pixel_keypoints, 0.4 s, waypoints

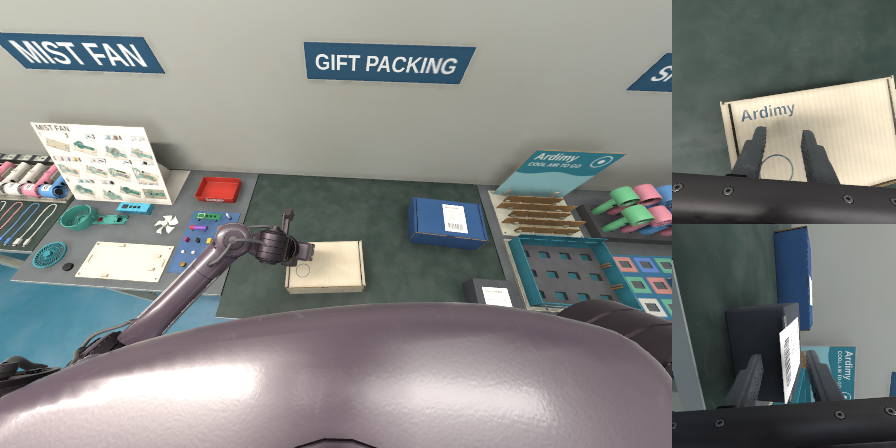R 482 293 644, -3 -74 67, 0 -67 -74, 44. L -99 84 697, 21 17 96, 96 13 -23, 36. Base. Head -6 60. Camera 1580, 0 -50 -87

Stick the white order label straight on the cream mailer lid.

R690724500663652477668648523 L452535500476541500459537500 B500500500 E500500
